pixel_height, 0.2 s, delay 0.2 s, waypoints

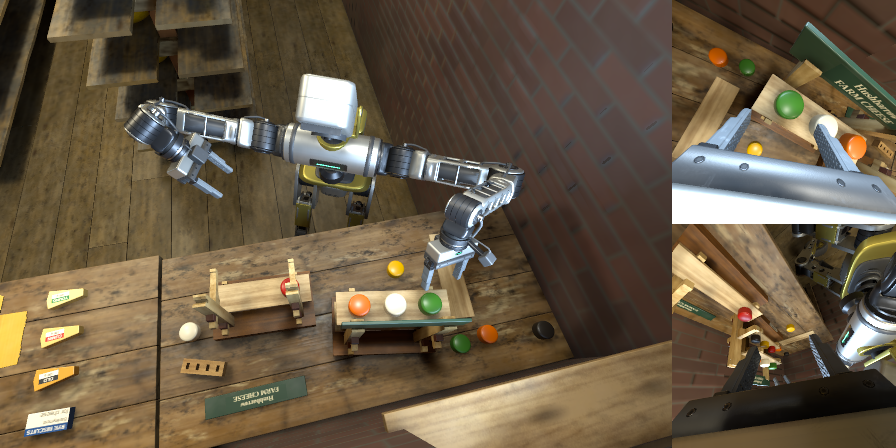R -266 724 466, 59 80 -14, 19 3 98, 69. L 295 787 232, 1 89 -46, -92 -17 -35, 88. Base. Camera 1119, 4 90 43, 100 -4 0

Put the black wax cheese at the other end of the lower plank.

R221181395 L441277332500501500500 B500500618
